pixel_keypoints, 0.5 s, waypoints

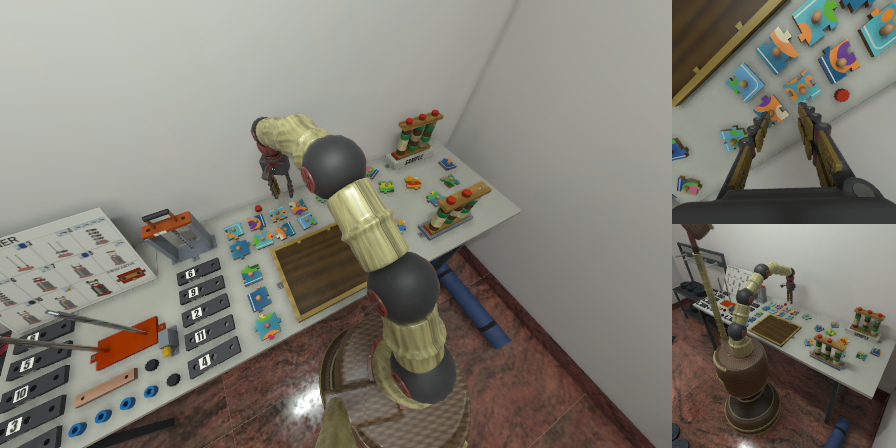R -214 -128 917, 1 56 83, -99 -10 8, 46. Base. Head -9 56. Camera 823, 0 -56 -83

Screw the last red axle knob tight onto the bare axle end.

R407427545424455549408460532 B500500500
